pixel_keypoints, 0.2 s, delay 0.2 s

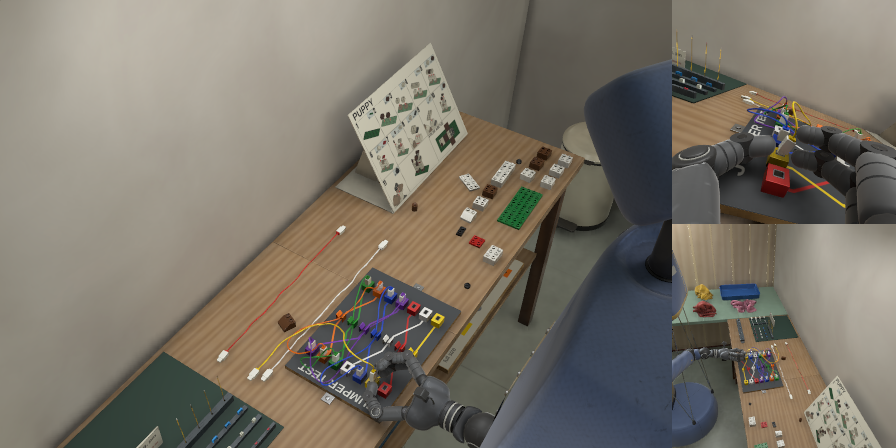R 81 325 1669, -79 -31 53, 54 -77 35, 21, tips 0 -21 158, 15 24 161, -15 20 160. Base. Camera 1445, -1 -72 -69

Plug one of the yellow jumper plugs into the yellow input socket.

R585746486535732494540710491t500500500i500497499m500500500 B500500500
